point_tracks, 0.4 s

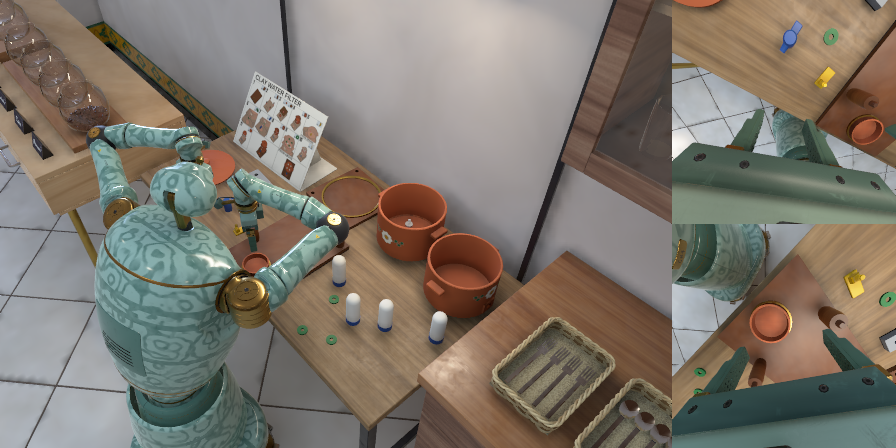R -262 33 1761, 1 69 72, -20 -70 68, 103. L -442 -105 1844, 2 69 72, 83 39 -39, 54. Base. Camera 1429, -1 -70 -72
0: (246.0, 206.0, 1.675)
1: (252.9, 248.1, 1.719)
2: (249.0, 219.7, 1.803)
10: (192.2, 162.5, 1.758)
11: (208.0, 195.0, 1.829)
12: (191.1, 186.7, 1.859)
base: (0.000, 0.000, 0.000)

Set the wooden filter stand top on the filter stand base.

0: (246.1, 206.0, 1.675)
1: (253.0, 248.1, 1.719)
2: (249.1, 219.7, 1.803)
10: (192.4, 162.4, 1.758)
11: (208.1, 195.0, 1.830)
12: (191.3, 186.7, 1.859)
base: (0.033, 0.014, 0.036)
